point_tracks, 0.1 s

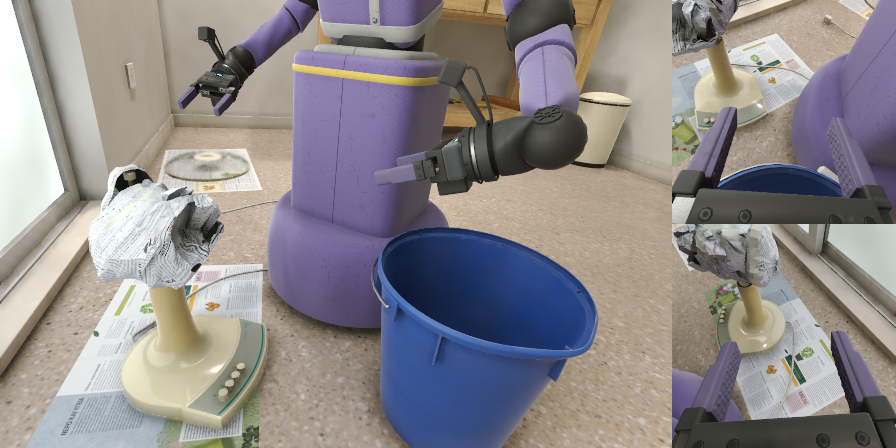R -266 -233 721, -28 75 -60, -96 -23 17, 68. L 80 -72 484, -83 10 55, 49 -36 79, 68. Camera 534, 7 -89 -45
0: (228.1, 74.0, 0.793)
1: (220.5, 108.7, 0.714)
2: (180.5, 100.9, 0.728)
10: (491.7, 149.6, 0.418)
11: (406.4, 160.9, 0.519)
12: (382.6, 177.0, 0.449)

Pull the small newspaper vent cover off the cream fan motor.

0: (222.0, 68.7, 0.766)
1: (218.3, 108.6, 0.695)
2: (174.7, 98.3, 0.700)
10: (491.6, 149.8, 0.418)
11: (406.3, 161.0, 0.519)
12: (382.5, 177.2, 0.449)
